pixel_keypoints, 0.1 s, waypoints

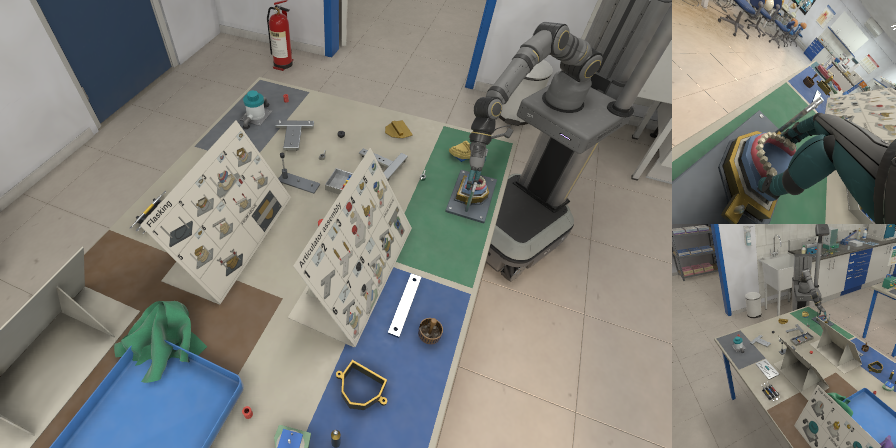R 431 -137 1360, 6 68 73, -38 69 -61, 57, tips 13 7 105, 17 76 107, 3 78 105. Base. Camera 1032, -1 -64 -77

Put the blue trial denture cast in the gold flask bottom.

R642390504637426501634445508t499513499i500499500m501490499 B500500500
